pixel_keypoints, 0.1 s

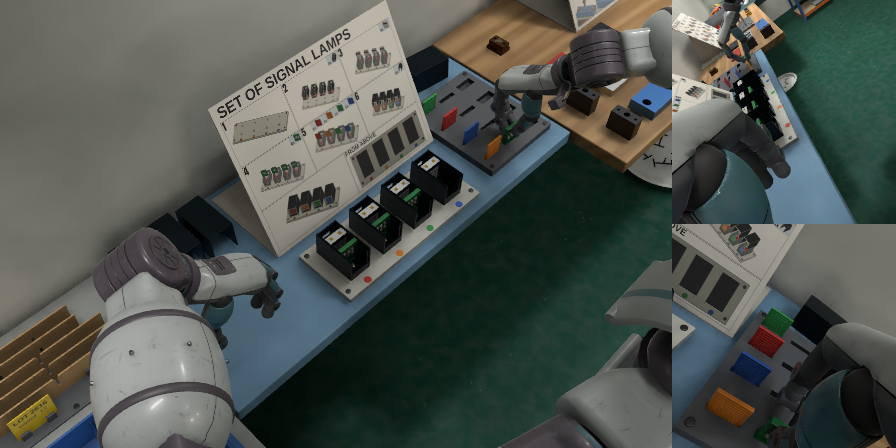R 347 -194 1580, 0 62 78, -70 -56 45, 3, tips 22 48 153, 30 71 154, 6 71 155. L -137 143 1174, 0 62 79, -72 55 -43, 62, tips 21 -16 153, 30 -99 155, 5 -99 155. Base. Camera 1173, 0 -62 -78

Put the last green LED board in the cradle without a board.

R687264485680339486673332485t501514495i500491497m500494498 L398575500383671499428619501t500500500i500500500m500500500 B500500500
